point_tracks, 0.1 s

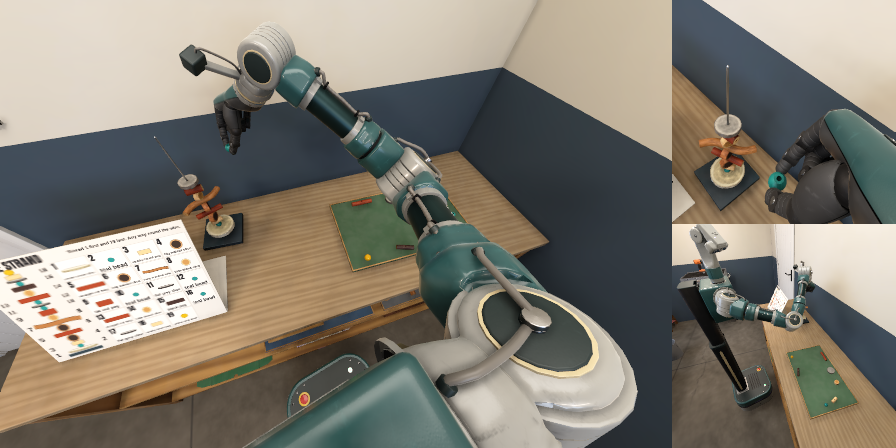R -241 -179 507, -28 73 62, -65 -62 44, 6, tips 15 32 124, 15 62 125, 7 43 71, -10 41 63, -21 39 57. Base. Head -28 55. Camera 687, 0 -57 -82
0: (228.1, 84.8, 0.433)
1: (231.2, 146.6, 0.501)
2: (226.1, 141.3, 0.512)
3: (0.015, 0.032, 0.124)
4: (0.015, 0.062, 0.125)
5: (0.007, 0.043, 0.071)
6: (-0.010, 0.041, 0.063)
7: (-0.021, 0.039, 0.057)
base: (0.000, 0.000, 0.000)
head: (-0.481, 0.955)

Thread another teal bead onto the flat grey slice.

0: (196.1, 65.1, 0.408)
1: (203.2, 132.5, 0.477)
2: (199.4, 127.9, 0.487)
3: (0.015, 0.034, 0.124)
4: (0.015, 0.060, 0.124)
5: (0.007, 0.044, 0.071)
head: (-0.480, 0.955)
